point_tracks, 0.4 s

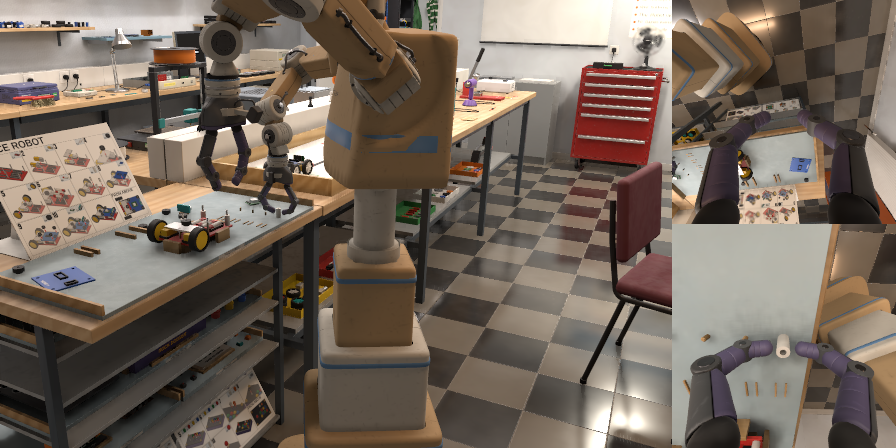R -168 -28 1866, -1 95 32, 89 15 -42, 23, tips 0 -20 130, 0 20 131. L -194 -79 1129, -2 95 32, -58 25 -77, 31, tips 0 24 146, 0 -23 147. Base. Camera 588, 2 -95 -32
0: (276.9, 173.5, 1.828)
1: (271.4, 212.3, 1.875)
2: (283.9, 214.4, 1.857)
3: (0.000, -0.020, 0.130)
4: (0.000, 0.020, 0.131)
10: (222.6, 110.7, 1.090)
11: (215.0, 181.5, 1.109)
12: (235.4, 175.8, 1.148)
13: (0.000, 0.024, 0.146)
14: (0.000, -0.023, 0.147)
base: (0.000, 0.000, 0.000)

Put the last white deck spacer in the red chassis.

0: (277.1, 173.4, 1.828)
1: (272.9, 212.5, 1.872)
2: (282.5, 214.1, 1.859)
3: (0.000, -0.015, 0.130)
4: (0.000, 0.015, 0.131)
10: (222.5, 110.7, 1.090)
11: (214.9, 181.5, 1.109)
12: (235.4, 175.8, 1.149)
14: (0.000, -0.024, 0.147)
